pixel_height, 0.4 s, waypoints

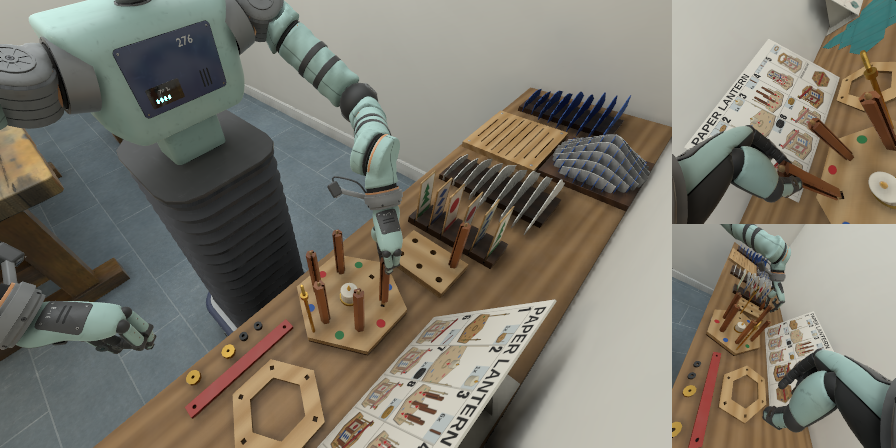R -289 399 172, 0 100 0, 100 0 8, 16, tips 13 20 104, 13 60 105, 5 36 62. L 58 515 364, 1 100 -1, -25 2 97, 6, tips 13 -26 105, 13 -53 106, 6 -38 53. Base. Camera 689, -5 74 67, 100 7 0

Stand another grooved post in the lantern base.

R130344291500501500501t500500500i500500500m500500499 L384264172500499502494t501491498i501509497m500501501 B500500500
